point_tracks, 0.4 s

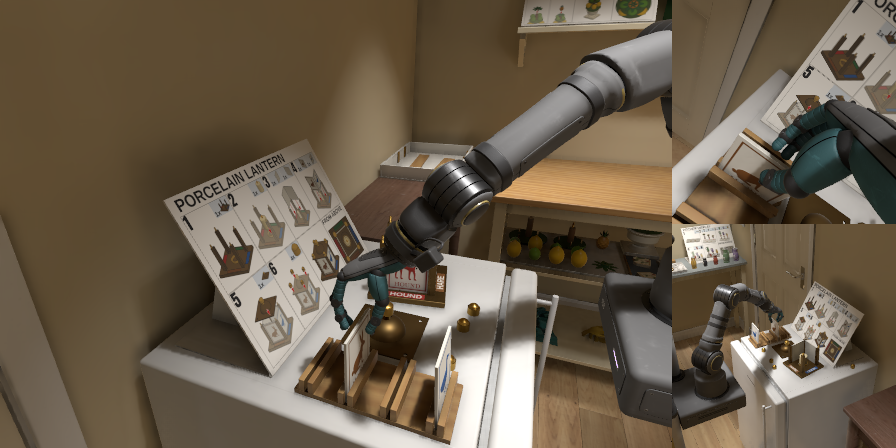R 30 134 567, -6 98 21, -91 -14 39, 22, tips 12 22 104, 18 57 106, 3 57 105. Base. Camera 459, -3 -92 -40
0: (363.8, 236.3, 0.541)
1: (371.6, 326.0, 0.559)
2: (342.8, 318.7, 0.575)
3: (0.012, 0.022, 0.104)
4: (0.018, 0.057, 0.106)
5: (0.003, 0.057, 0.105)
base: (0.000, 0.000, 0.000)

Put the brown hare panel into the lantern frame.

0: (362.4, 250.3, 0.550)
1: (370.9, 338.2, 0.567)
2: (342.5, 330.8, 0.584)
3: (0.012, 0.022, 0.105)
